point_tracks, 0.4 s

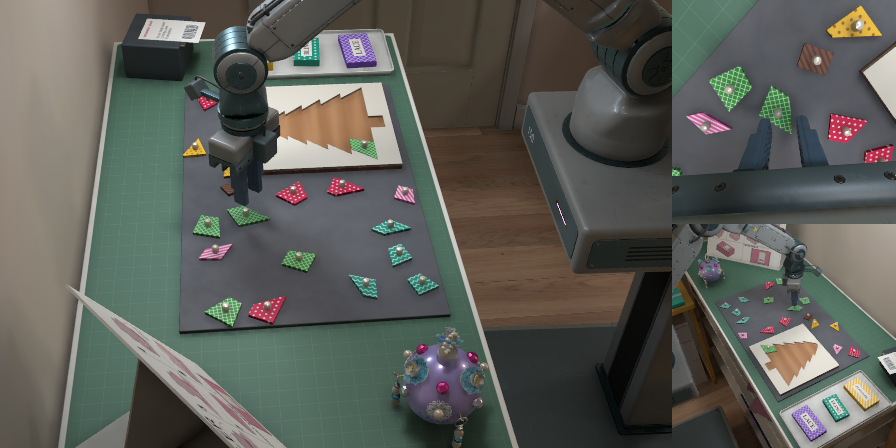R -130 -50 1343, -2 74 68, 51 -58 64, 25. Camera 924, 3 -74 -67
0: (243.0, 123.1, 1.262)
1: (238.4, 197.3, 1.329)
2: (255.8, 180.6, 1.357)

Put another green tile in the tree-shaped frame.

0: (239.6, 127.7, 1.262)
1: (233.8, 201.4, 1.329)
2: (252.8, 185.7, 1.357)
